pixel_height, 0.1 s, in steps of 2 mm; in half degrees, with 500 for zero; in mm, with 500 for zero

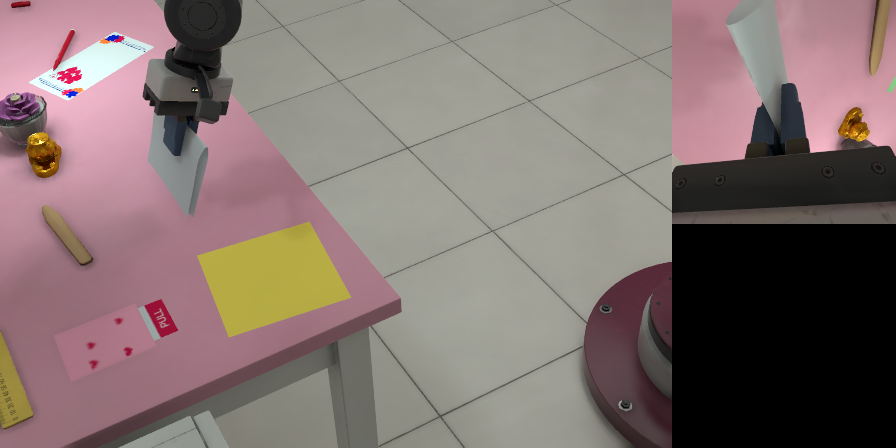R -262 703 989, -33 93 -18, -81 -38 -46, 2. Camera 1539, -5 66 75, 100 8 0

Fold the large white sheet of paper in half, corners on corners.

R183143414499500501499
